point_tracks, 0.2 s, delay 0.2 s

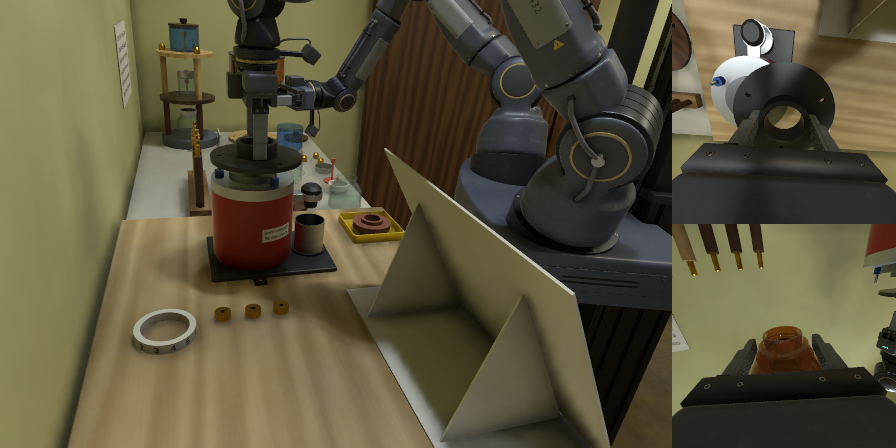R -179 -286 1071, -85 17 -50, 53 40 -75, 79. L -130 -129 781, -7 90 42, 28 42 -86, 67. Base. Camera 470, 7 -90 -42
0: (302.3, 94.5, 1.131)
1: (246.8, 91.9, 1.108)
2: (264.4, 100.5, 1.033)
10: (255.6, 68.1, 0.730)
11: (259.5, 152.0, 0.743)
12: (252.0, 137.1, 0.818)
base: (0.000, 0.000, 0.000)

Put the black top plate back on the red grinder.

0: (302.4, 94.4, 1.132)
1: (247.1, 91.8, 1.108)
2: (264.4, 100.2, 1.034)
10: (252.1, 67.7, 0.791)
11: (255.1, 144.4, 0.809)
12: (249.3, 132.4, 0.876)
